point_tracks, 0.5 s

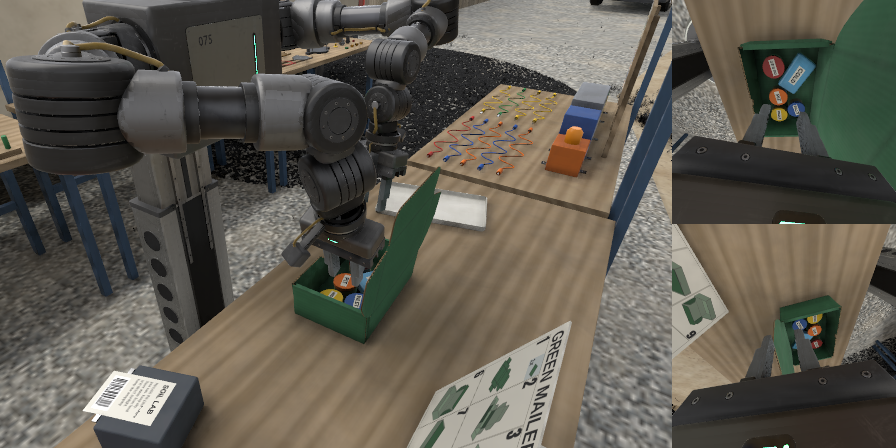R 15 75 685, 7 65 76, -87 -34 37, 30. L 79 -49 945, -11 90 43, 71 37 -60, 39. Base. Camera 1483, 2 -84 -54
0: (340.1, 221.1, 0.594)
1: (358.7, 277.5, 0.676)
2: (330.7, 265.4, 0.694)
10: (380.0, 146.3, 0.894)
11: (382.1, 205.2, 0.927)
12: (361.5, 195.9, 0.963)
base: (0.000, 0.000, 0.000)

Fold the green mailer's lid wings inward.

0: (374.3, 215.5, 0.610)
1: (387.9, 266.4, 0.698)
2: (360.3, 253.9, 0.715)
10: (427.1, 116.5, 0.931)
11: (423.5, 174.0, 0.961)
12: (402.7, 167.9, 0.980)
